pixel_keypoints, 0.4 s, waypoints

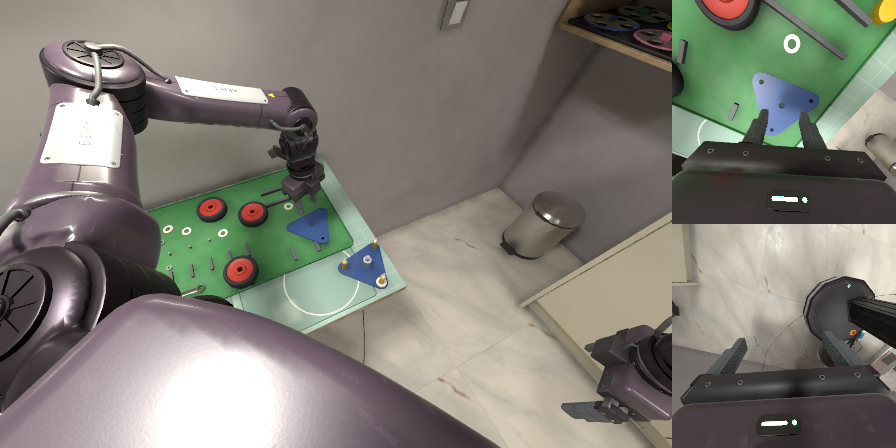R 407 252 434, 0 58 81, -70 58 -42, 110. L -82 -56 750, 1 59 81, 64 -62 45, 44. Base. Head 30 54. Camera 1472, 0 -58 -81

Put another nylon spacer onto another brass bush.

R818712500758683500734780500 L444405570460443557442459565 B500500500 E500500
